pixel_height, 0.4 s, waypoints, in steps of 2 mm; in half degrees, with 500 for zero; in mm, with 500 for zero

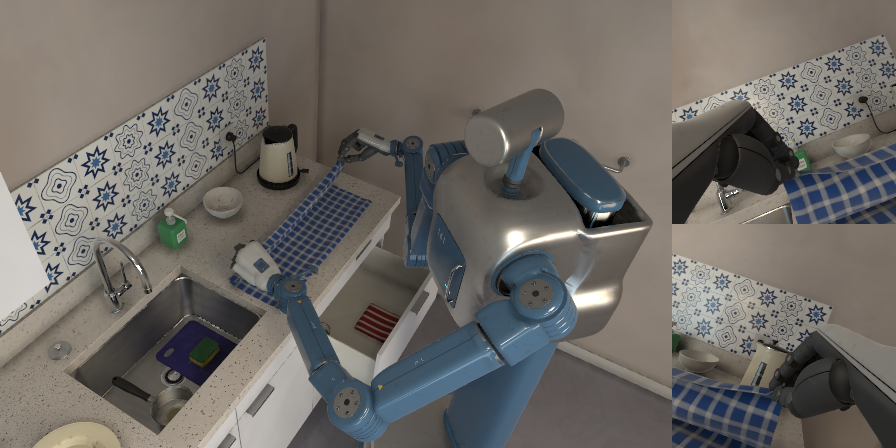R 86 1332 1801, -74 67 1, -62 -69 36, 0, tips 22 60 176, 34 70 177, 8 69 177, -15 61 80, -31 59 72. L -226 1336 1262, -41 65 64, 60 72 -35, 0, tips 21 -59 176, 34 -68 177, 9 -69 178, -14 -61 79, -31 -59 72. Camera 2432, 3 68 73, 100 -5 0

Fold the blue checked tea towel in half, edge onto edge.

R351169529504500506500t507551471i492477488m497475484r500500500l501499501 L257269527499500498500t508449472i491525488m496524484r500500500l501501501
